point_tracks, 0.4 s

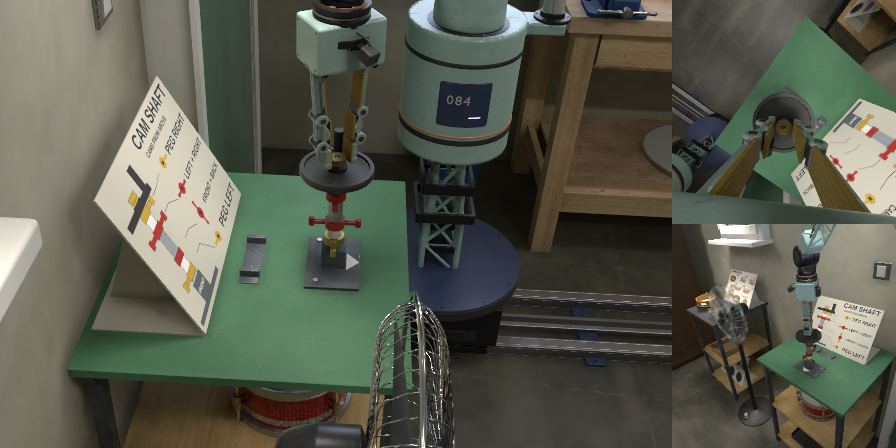R 2 -125 1415, -3 81 59, -89 25 -39, 35. Camera 979, 3 -81 -59
0: (338.5, 84.8, 1.345)
1: (350.7, 145.5, 1.426)
2: (322.0, 152.6, 1.405)

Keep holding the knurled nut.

0: (338.4, 85.4, 1.345)
1: (347.7, 146.3, 1.426)
2: (325.0, 152.9, 1.406)
